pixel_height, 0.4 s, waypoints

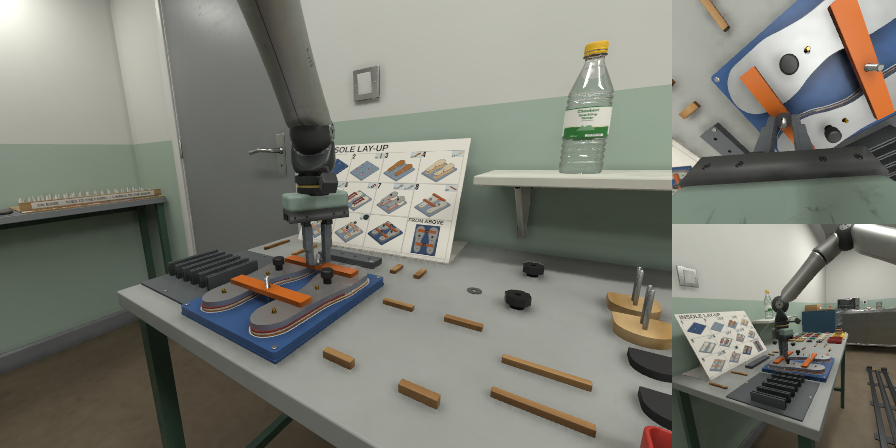R -40 185 552, 0 100 0, -92 0 -40, 22. Base. Camera 222, -1 22 98, 100 3 0

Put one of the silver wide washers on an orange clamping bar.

R317256036499500499512 B500500500
